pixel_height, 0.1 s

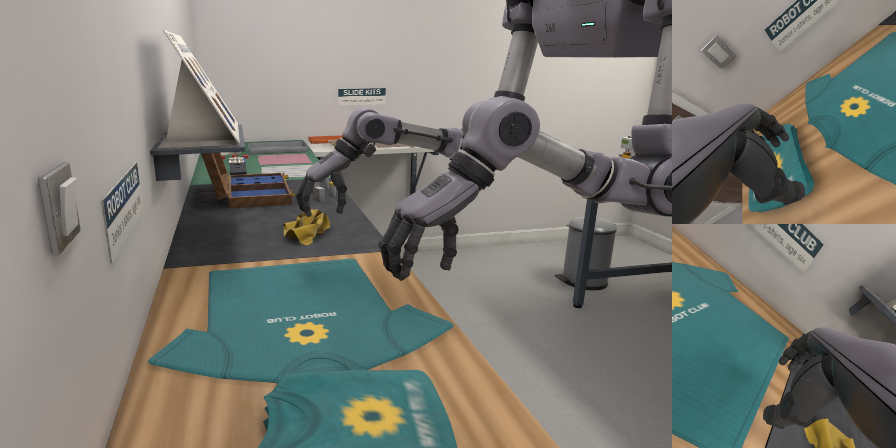R -33 351 1211, 0 100 0, -98 0 -21, 61, tips 15 9 125, 24 85 126, 5 85 125, -14 85 122, -36 87 109. L 120 290 713, 0 100 0, 98 0 19, 61, tips 15 -9 125, 24 -85 126, 5 -85 125, -14 -84 122, -36 -87 109. Base. Camera 501, 0 31 95, 100 1 0

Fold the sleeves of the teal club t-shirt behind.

R323213137500501500492t500501500i500499500m500498500r500498500l501497500 L405269191500499500492t500499500i500501500m500502500r500502500l501503500 B500500500
